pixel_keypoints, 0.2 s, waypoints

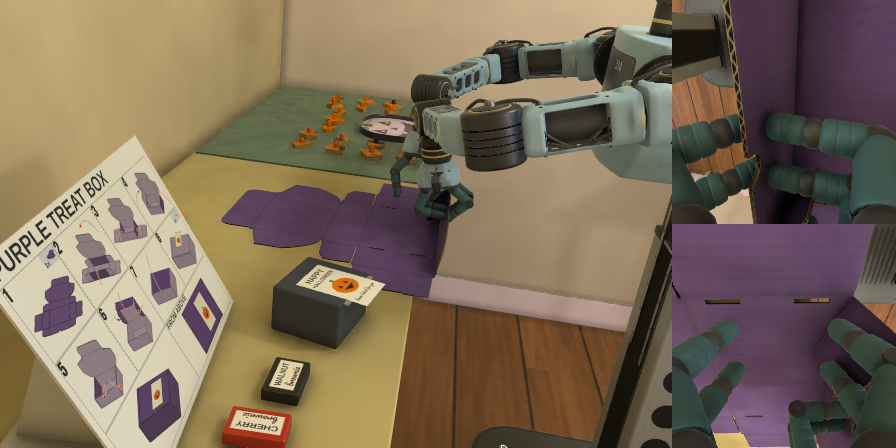R 175 -68 1451, -12 97 21, 98 15 -14, 63, tips 19 -40 131, 19 40 132, -19 37 131, -19 -40 131. L 218 -3 1366, 13 93 36, -97 5 22, 0, tips 19 -3 104, 19 -18 108, -19 -18 108, -19 -3 102. Base. Camera 1406, 8 -91 -40

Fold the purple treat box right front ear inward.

R590373496562450496602458495t500500500i500500500m500501500r500500500 L600414500599497500609497500t500495497i500515486m500516486r500492495 B500500500
